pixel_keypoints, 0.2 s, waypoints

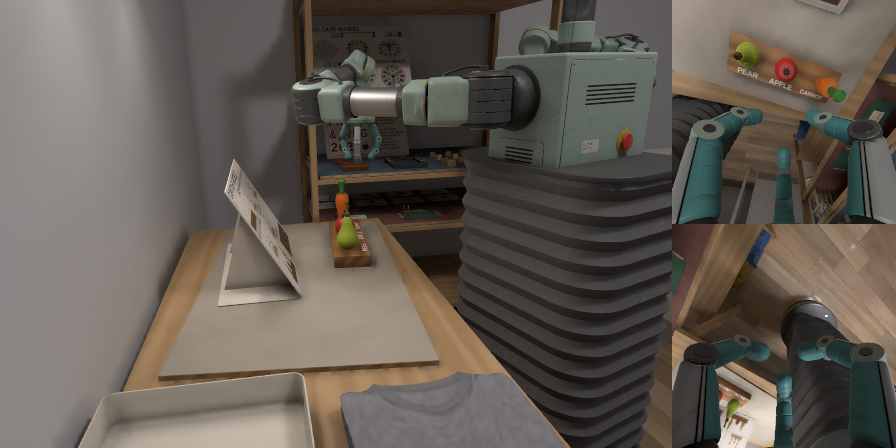R 567 -285 1395, 3 95 31, 30 29 -91, 35, tips 0 -26 132, 22 13 132, -22 13 133. L 66 -194 1337, 3 95 31, -79 -17 59, 57, tips 0 37 146, 31 -18 147, -31 -18 147. Base. Camera 1306, -3 -95 -30

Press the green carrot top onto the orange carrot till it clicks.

done
